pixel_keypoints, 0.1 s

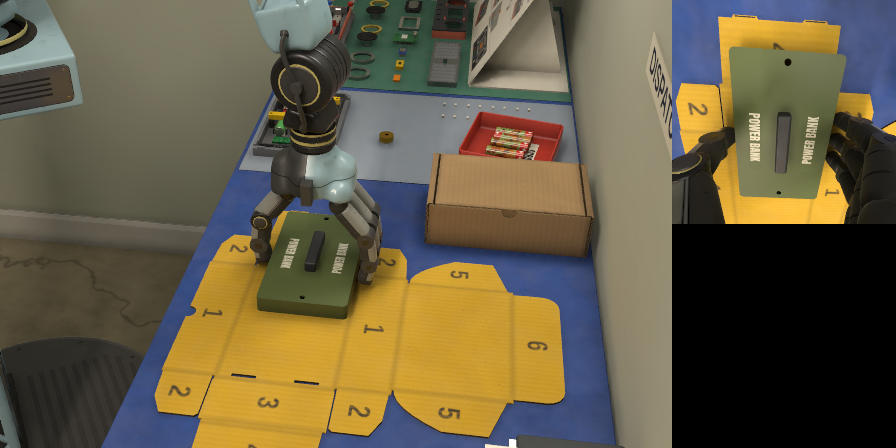R -28 41 1285, 1 83 56, 99 7 -13, 125, tips 0 -75 176, 30 72 178, 0 73 178, -30 73 178. Base. Camera 1610, 0 -82 -57

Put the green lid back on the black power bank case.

R478434500435536499525548501t500506500i500489500m500489500r500489500 B500500500
